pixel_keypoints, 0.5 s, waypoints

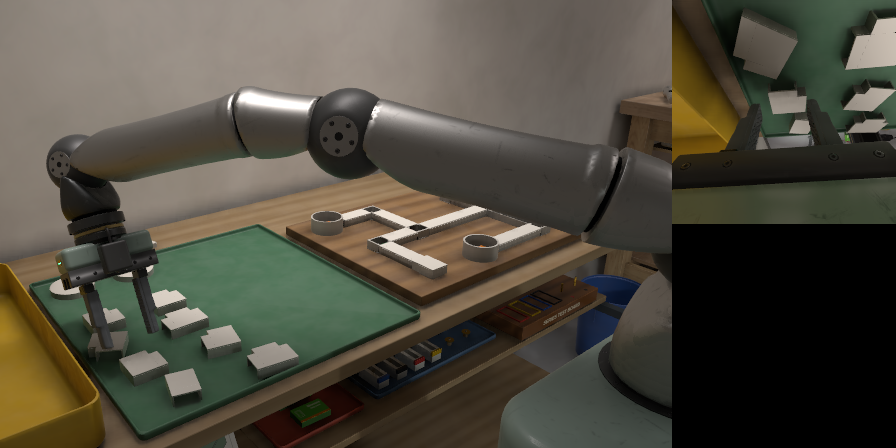R -266 138 800, 28 96 0, 78 -23 59, 49. Camera 477, 1 -93 -37

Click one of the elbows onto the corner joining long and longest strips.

R270557517269703518320675516
